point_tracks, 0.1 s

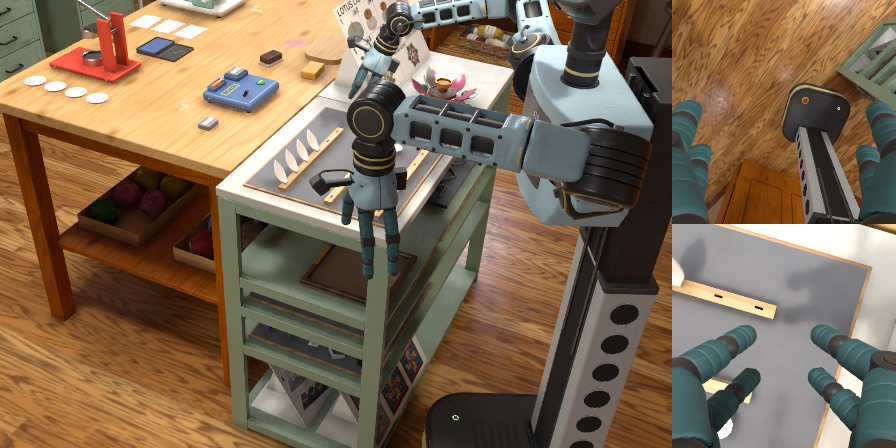R 63 -340 2058, -41 70 58, 16 -58 80, 38, tips 19 -27 131, 19 27 131, -19 27 131, -19 -27 131. L 49 26 1205, -3 81 59, -23 -58 78, 112, tips 19 66 131, 19 -66 131, -19 -66 131, -19 66 131. Base. Camera 1918, 3 -81 -59
0: (380.0, 52.8, 1.988)
1: (357.8, 96.3, 2.035)
2: (360.8, 86.4, 2.081)
3: (0.019, -0.027, 0.131)
4: (0.019, 0.027, 0.131)
5: (-0.019, 0.027, 0.131)
6: (-0.019, -0.027, 0.131)
10: (372.2, 173.1, 1.134)
11: (356.7, 215.2, 1.256)
12: (379.9, 267.4, 1.154)
13: (0.019, 0.066, 0.131)
14: (0.019, -0.066, 0.131)
15: (-0.019, -0.066, 0.131)
16: (-0.019, 0.066, 0.131)
base: (0.000, 0.000, 0.000)

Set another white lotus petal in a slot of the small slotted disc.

0: (357.1, 62.2, 1.941)
1: (333.2, 104.4, 1.994)
2: (340.1, 94.7, 2.039)
4: (0.019, 0.026, 0.131)
10: (372.2, 173.0, 1.134)
11: (356.7, 215.1, 1.256)
12: (379.8, 267.3, 1.154)
